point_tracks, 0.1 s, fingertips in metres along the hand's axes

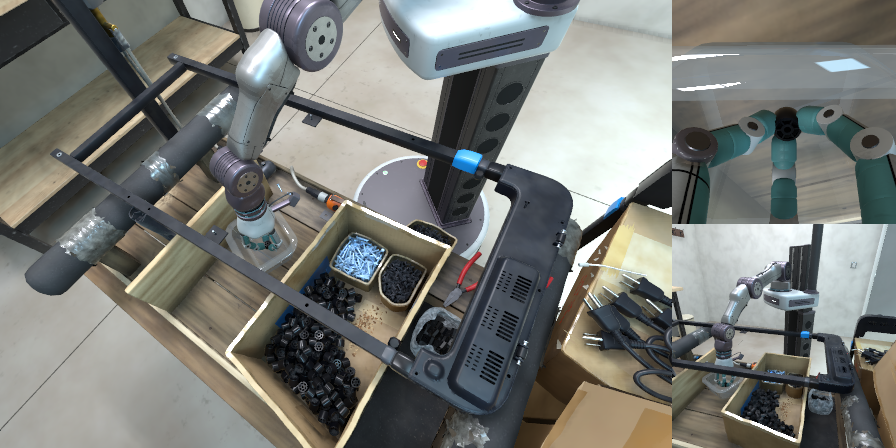R -155 43 713, 2 56 83, 5 83 -56, 9, tips 0 -11 122, 13 7 123, -7 4 121. Camera 659, -11 -48 -87
0: (251.6, 210.4, 0.613)
1: (264.9, 237.0, 0.721)
2: (264.0, 248.4, 0.705)
3 thumb: (0.000, -0.011, 0.122)
4 index: (0.013, 0.007, 0.123)
5 middle: (-0.007, 0.004, 0.121)

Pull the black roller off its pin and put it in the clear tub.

0: (251.5, 210.3, 0.613)
1: (264.7, 238.7, 0.718)
2: (264.1, 246.6, 0.707)
3 thumb: (0.000, -0.013, 0.120)
4 index: (0.006, 0.003, 0.118)
5 middle: (-0.011, 0.007, 0.120)
